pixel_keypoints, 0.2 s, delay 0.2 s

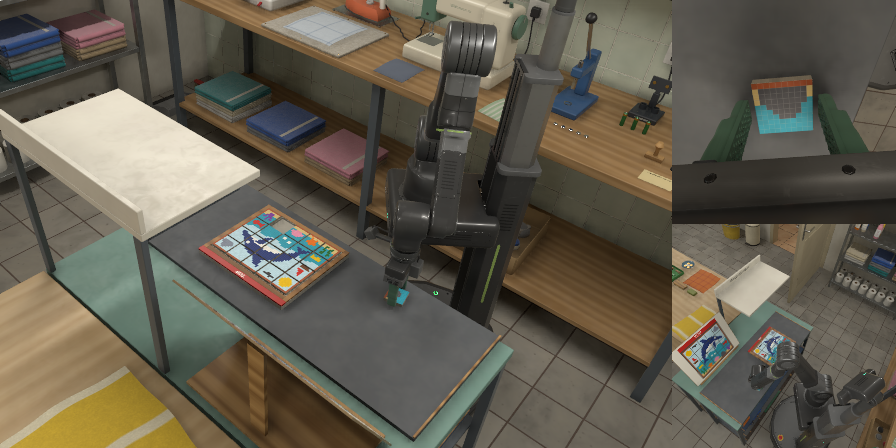R 146 163 1475, -6 77 63, 44 -55 71, 56. Base. Camera 1081, 6 -77 -63

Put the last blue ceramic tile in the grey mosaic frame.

R566544500556611505564588495 B500500500
